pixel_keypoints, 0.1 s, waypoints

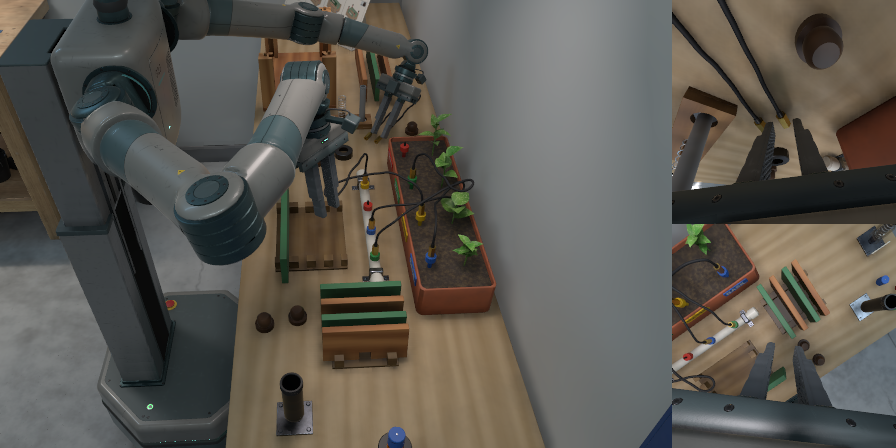R -18 -36 1154, 13 80 59, -64 52 -56, 28. L 136 -284 1809, -38 89 26, 74 46 -49, 28. Base. Camera 1055, 0 -73 -68

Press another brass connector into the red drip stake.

R481394499498462499482482499 L558313505549372505537363505 B499501500
